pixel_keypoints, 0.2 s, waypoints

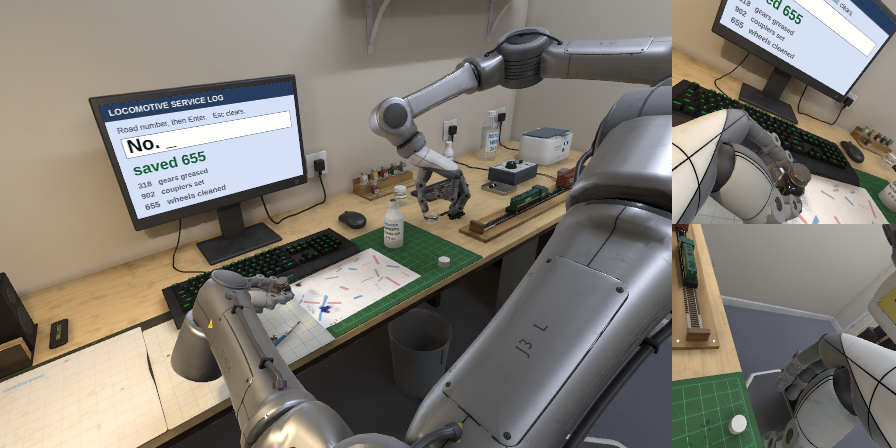R 236 -40 826, 7 90 43, 97 4 -23, 44, tips 14 21 134, 26 81 135, 7 81 135, -11 44 71. L -108 133 712, 69 6 72, 69 27 -68, 19, tips 15 -32 134, 26 -66 136, 8 -67 136, -11 -47 60. Camera 505, -8 -90 -44

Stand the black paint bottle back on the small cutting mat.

R606400504590478492617473517t500500500i500501500r500500500 L363631458423620482416613466t496475492i498511496m499512495r500501500
